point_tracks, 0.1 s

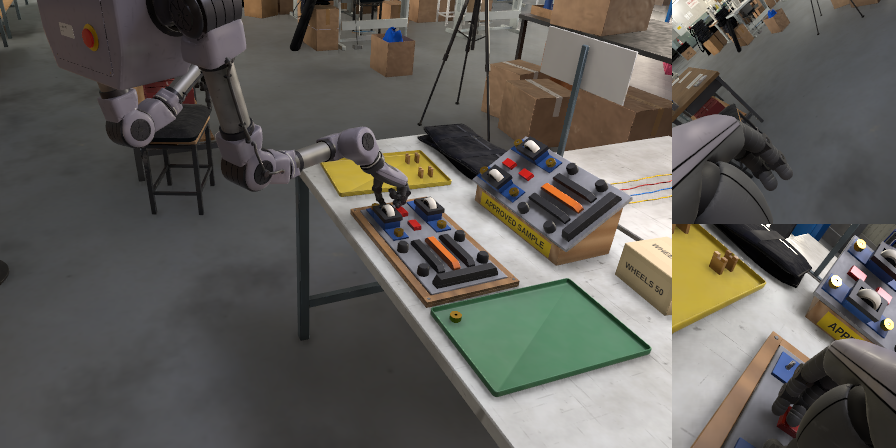R 142 -56 1544, -2 86 51, 94 -16 31, 22, tips 17 34 122, 23 72 126, 5 71 125, -11 40 66, -27 38 59. L -375 -376 1728, -2 86 50, -5 50 -86, 60, tips 15 -9 124, 24 -84 125, 5 -84 125, -11 -40 66, -27 -38 60. Base. Camera 773, 2 -86 -50
0: (390.3, 161.9, 1.483)
1: (380.2, 203.4, 1.538)
2: (394.2, 201.1, 1.551)
3: (0.017, 0.034, 0.122)
4: (0.023, 0.072, 0.126)
5: (0.005, 0.071, 0.125)
6: (-0.011, 0.040, 0.066)
7: (-0.027, 0.038, 0.059)
10: (208.2, 59.7, 1.668)
11: (208.6, 103.7, 1.694)
12: (214.7, 95.5, 1.763)
13: (0.015, -0.009, 0.124)
14: (0.024, -0.084, 0.125)
15: (0.005, -0.084, 0.125)
16: (-0.011, -0.040, 0.066)
17: (-0.027, -0.038, 0.060)
base: (0.000, 0.000, 0.000)

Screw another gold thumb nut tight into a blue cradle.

0: (385.0, 164.2, 1.480)
1: (373.3, 206.0, 1.532)
2: (390.4, 203.2, 1.548)
3: (0.010, 0.024, 0.124)
4: (0.023, 0.072, 0.125)
5: (0.005, 0.072, 0.125)
7: (-0.027, 0.037, 0.059)
10: (207.8, 59.9, 1.668)
11: (208.2, 103.8, 1.693)
12: (214.3, 95.6, 1.762)
15: (0.005, -0.085, 0.125)
16: (-0.011, -0.040, 0.065)
